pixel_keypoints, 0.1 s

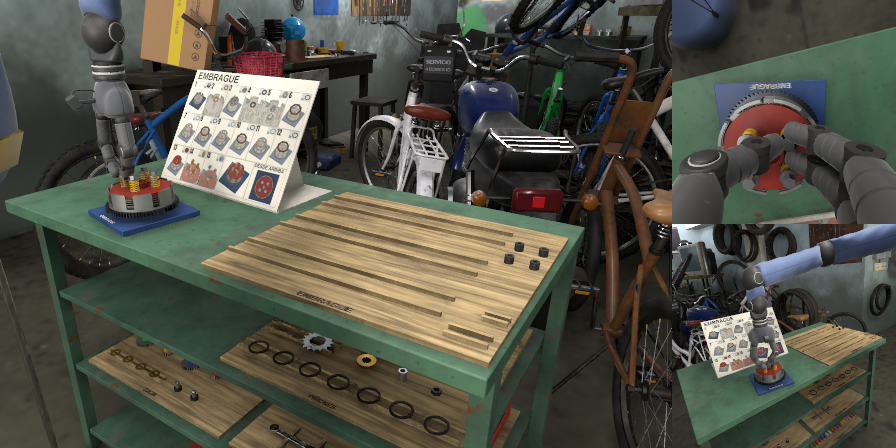R -438 -115 1085, -1 92 38, -63 -30 72, 0, tips 0 -11 176, 15 9 176, -15 12 178. Base. Camera 403, 0 -93 -37

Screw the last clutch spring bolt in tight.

R279334503288423501290418504t500504499i500496499m500487497 B500500500
